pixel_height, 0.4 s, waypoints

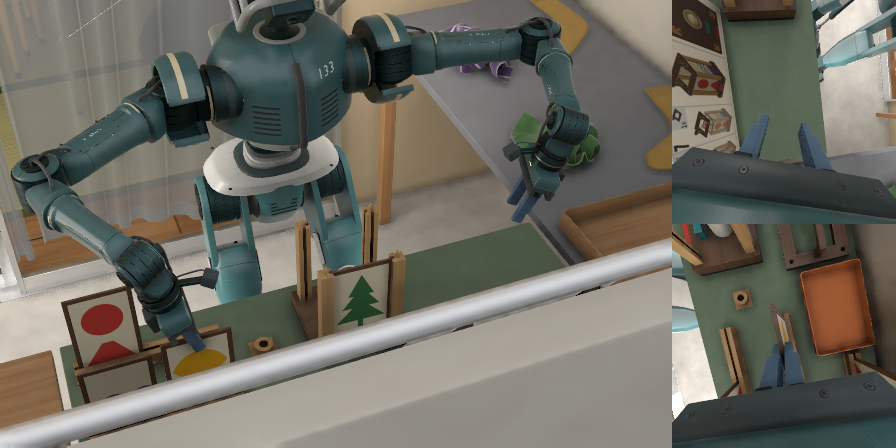R -236 1196 1053, 32 94 8, 35 -4 -94, 5. L 355 1190 1397, -34 94 0, -2 0 100, 42. Base. Camera 1378, 0 66 75, 100 0 0

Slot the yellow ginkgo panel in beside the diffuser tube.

R195332204500503500495 B500500500
